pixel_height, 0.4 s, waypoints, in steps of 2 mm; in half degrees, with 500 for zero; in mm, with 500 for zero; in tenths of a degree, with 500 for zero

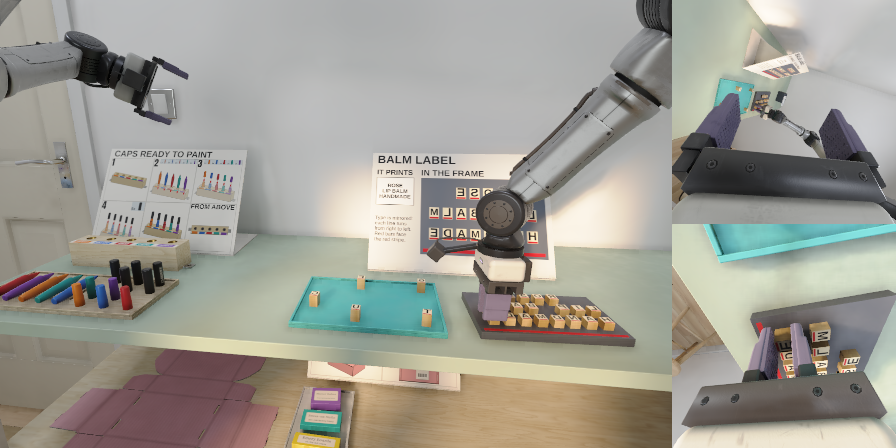R 266 312 581, 0 100 0, 10 0 100, 19. L -350 -44 862, 85 42 31, 40 -91 12, 94. Base. Camera 1151, 0 27 96, 100 0 0

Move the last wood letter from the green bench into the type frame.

R491312416500500500510 L173097597 B500500500
